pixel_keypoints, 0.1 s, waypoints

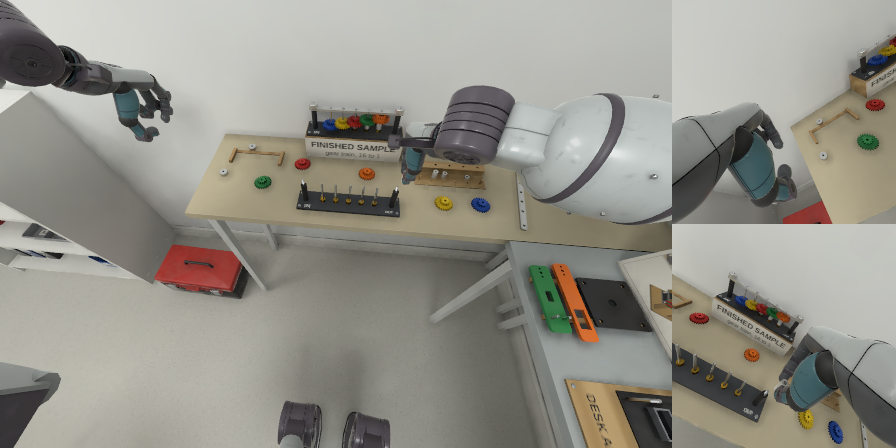R 169 -122 594, -4 50 87, 10 -86 50, 1, tips 22 42 153, 24 72 155, 9 55 80. L -408 -223 583, -1 53 85, -10 84 -53, 18, tips 24 -31 133, 26 -85 136, 9 -54 93. Base. Camera 576, 0 -54 -84

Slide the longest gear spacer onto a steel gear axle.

R575360509559425510559419504t501506498i501494498m500500500 L289277501321365498330348504t500499499i500500500m500500500 B500500500
